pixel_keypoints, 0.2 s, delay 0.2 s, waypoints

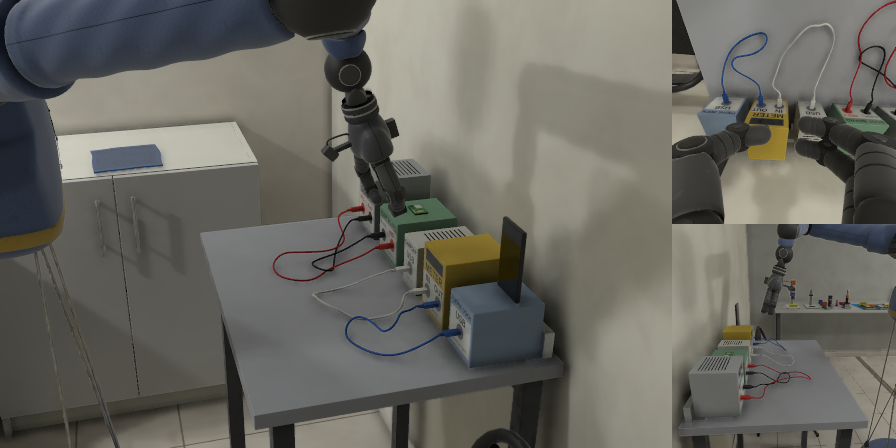R 97 -33 1437, 30 83 47, -27 -40 87, 29, tips 0 -27 159, 15 25 160, -15 25 160. Camera 778, 0 -91 -41

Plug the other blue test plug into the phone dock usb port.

R530380509554475509545457512t500500500i500500500m500500500
